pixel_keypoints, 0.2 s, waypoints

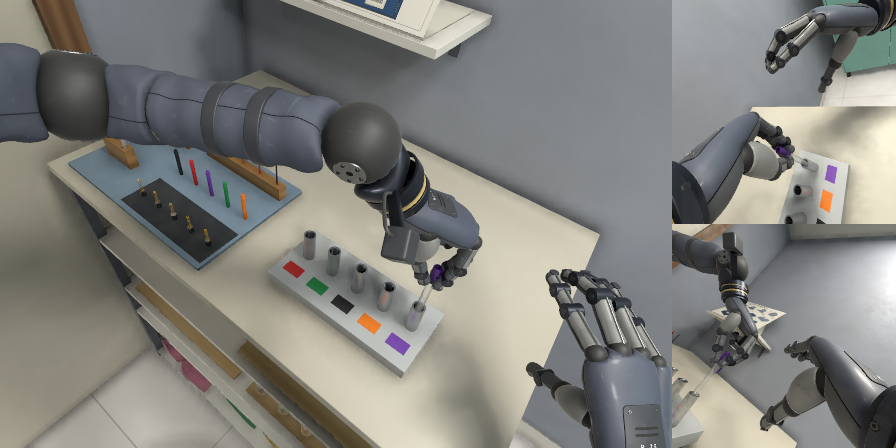R 228 112 432, -10 -37 92, 4 -93 -37, 96, tips 15 -12 123, 21 106 124, 4 106 125, -13 107 122, -28 104 102. L 121 66 505, -4 68 73, -99 5 -10, 1, tips 15 -38 124, 24 -53 125, 6 -56 125, -10 -41 61, -22 -40 55. Base. Camera 553, 8 -68 -72

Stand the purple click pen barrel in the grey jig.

R797789500t500500500i500500500r500500500l500500500 L619476498584578498605576499t500502500i500498500m500498500r500500500l500500500 B500500500
